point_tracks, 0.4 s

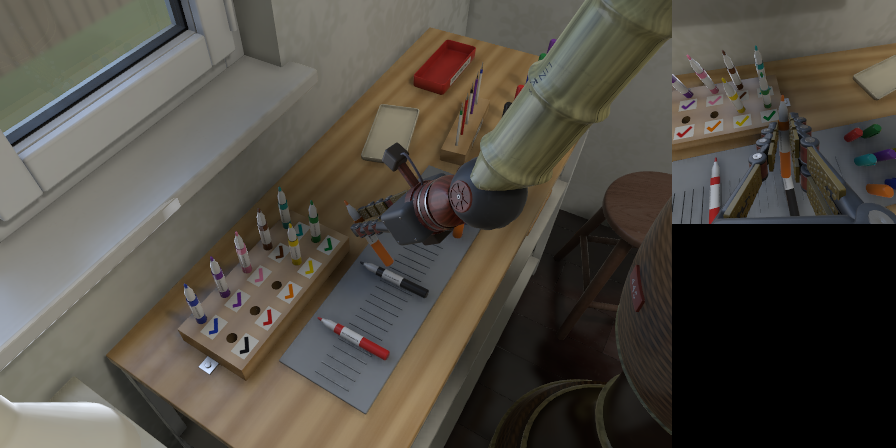R 48 0 841, -43 12 89, 69 -60 41, 14. Camera 755, -6 -65 -76
0: (408.2, 211.9, 0.734)
1: (358.3, 229.4, 0.834)
2: (372.9, 216.3, 0.848)

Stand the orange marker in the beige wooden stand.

0: (381.4, 248.0, 0.712)
1: (322.4, 240.5, 0.802)
2: (331.6, 232.1, 0.811)
